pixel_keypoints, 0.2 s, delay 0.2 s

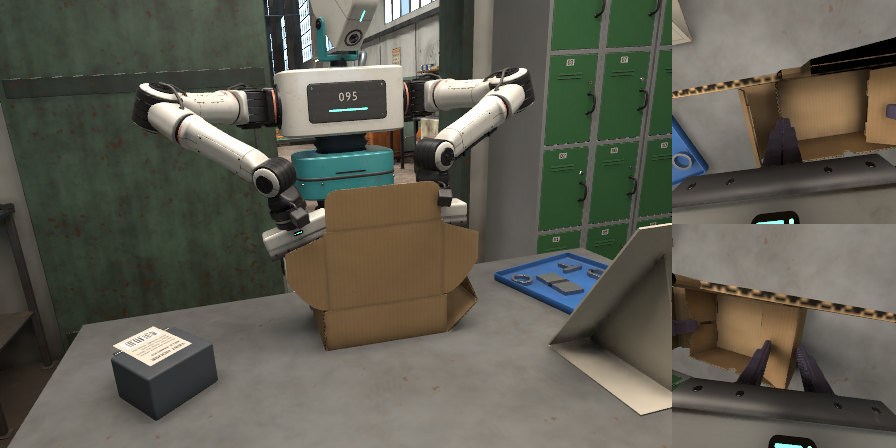R -22 144 894, 34 88 32, -92 39 -9, 48. L 193 117 930, 2 96 28, -98 8 -18, 0. Base. Camera 460, -6 -96 -28

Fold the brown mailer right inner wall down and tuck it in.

R485553517505632514475639509 L594509505586592505598590506
